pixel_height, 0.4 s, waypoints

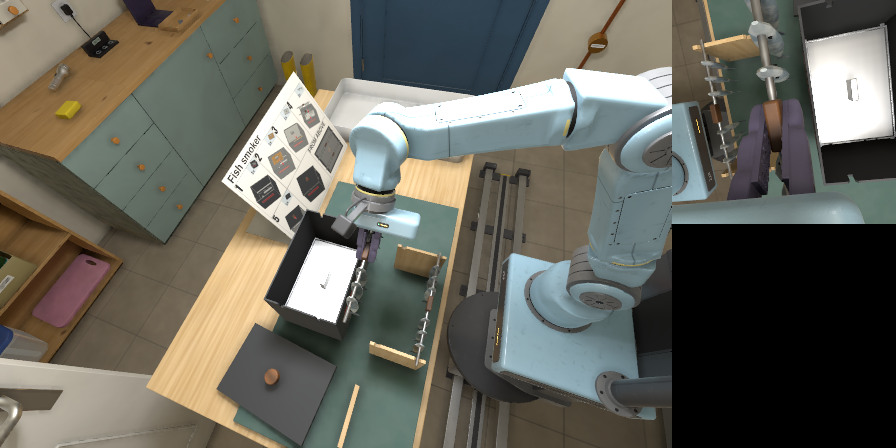R 5 478 222, -19 82 -54, -94 0 33, 9. Camera 785, -8 86 51, 100 9 0

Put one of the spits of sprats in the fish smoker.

R331248280500500500491
